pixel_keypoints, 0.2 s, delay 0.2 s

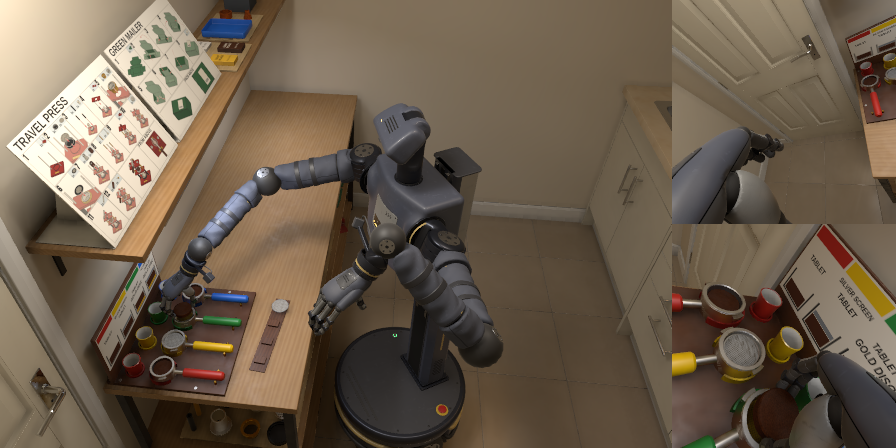R -493 270 1763, 1 75 66, -84 36 -41, 51, tips 15 12 124, 24 78 125, 6 77 125, -10 43 56, -22 42 51. L 5 199 1221, 1 75 66, 92 -27 29, 96, tips 15 12 123, 21 -106 124, 4 -106 125, -13 -107 122, -28 -104 102. Base. Camera 1440, -1 -75 -66

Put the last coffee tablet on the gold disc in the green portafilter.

R339590506354622504338633507t500512499i499494499m500494498r500500500l501499501 L501577500 B500500500
